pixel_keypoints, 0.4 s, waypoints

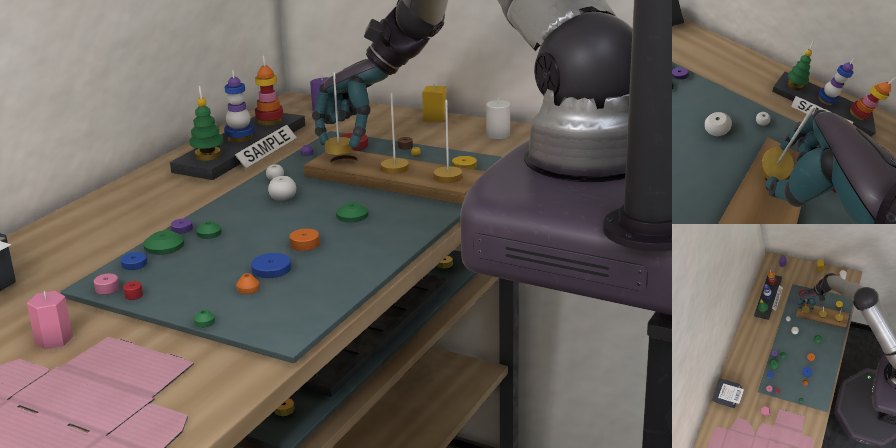R 4 -139 1741, -10 99 11, -88 -14 45, 25, tips 15 18 124, 15 72 125, 6 45 63, -10 42 56, -22 41 51. Base. Camera 1504, -7 -91 -41

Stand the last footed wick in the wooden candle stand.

R515269506516380509499377504t501514497i502487497m500500500r499500501l500500500 B500500500
